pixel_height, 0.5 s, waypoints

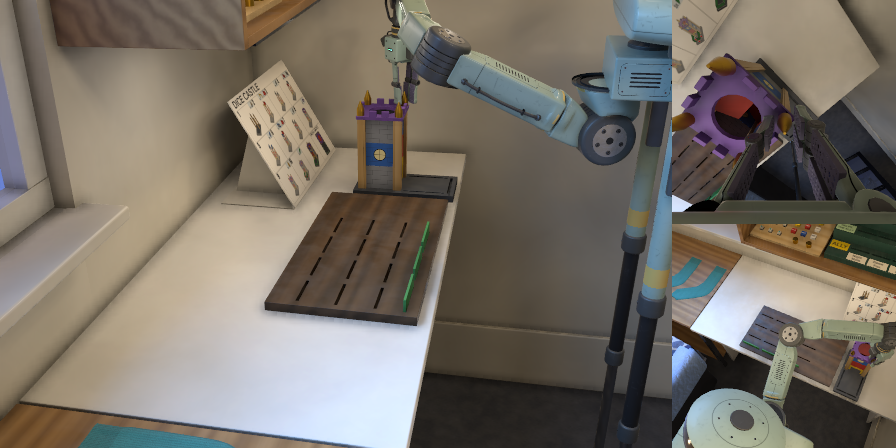R 155 536 1863, 0 100 -1, 85 0 53, 25. Base. Camera 770, -1 43 90, 100 3 0

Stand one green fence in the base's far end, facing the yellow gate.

R410080281500508500489 B500500500
